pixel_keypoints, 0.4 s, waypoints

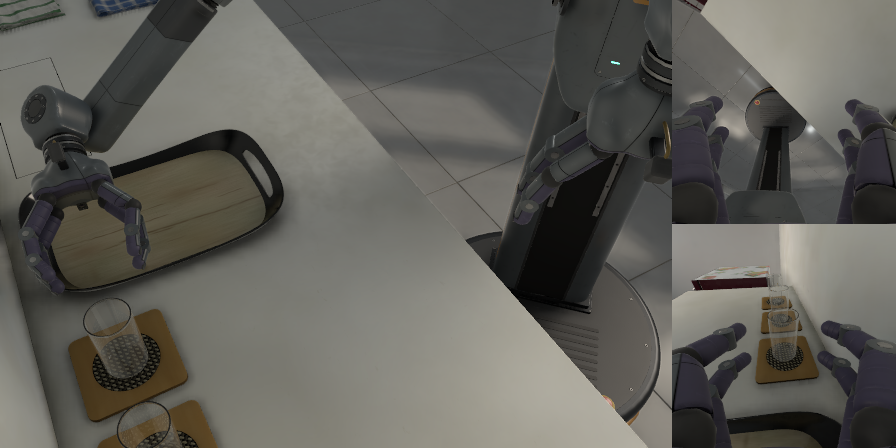R -334 56 896, 37 84 -39, -92 29 -26, 94, tips 22 -57 175, 22 57 176, -22 56 176, -22 -57 176. L 295 -10 704, 0 67 74, -96 -21 19, 151, tips 22 88 176, 22 -88 176, -22 -88 176, -22 88 176. Camera 828, 0 -67 -74

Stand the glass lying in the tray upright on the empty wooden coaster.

R240452499301539500215578498t500500500i500500500m500500500r500500500 L807357500
